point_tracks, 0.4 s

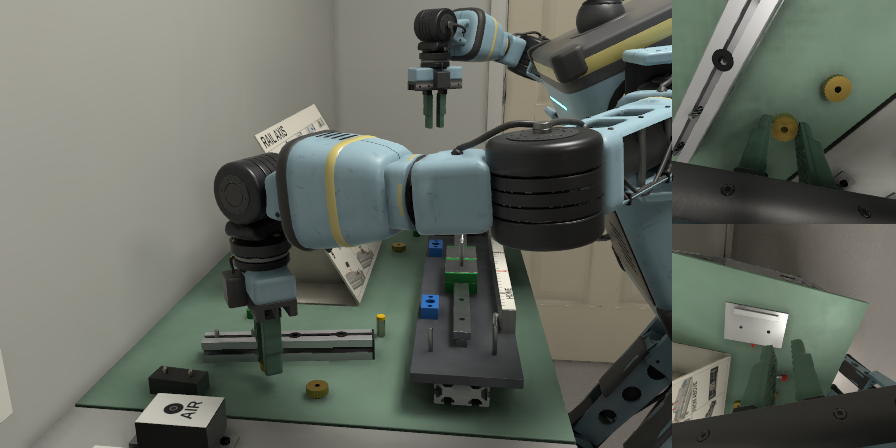R 220 -227 1460, 3 96 28, 96 -11 27, 16. L -79 159 777, 4 96 29, 34 26 -90, 24. Base. Camera 1268, -3 -96 -28
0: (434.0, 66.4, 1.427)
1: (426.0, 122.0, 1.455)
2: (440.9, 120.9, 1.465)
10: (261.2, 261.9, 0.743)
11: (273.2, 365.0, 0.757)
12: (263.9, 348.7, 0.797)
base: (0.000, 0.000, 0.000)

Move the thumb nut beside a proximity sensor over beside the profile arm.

10: (258.8, 264.9, 0.745)
11: (267.7, 363.1, 0.770)
12: (263.5, 355.5, 0.788)
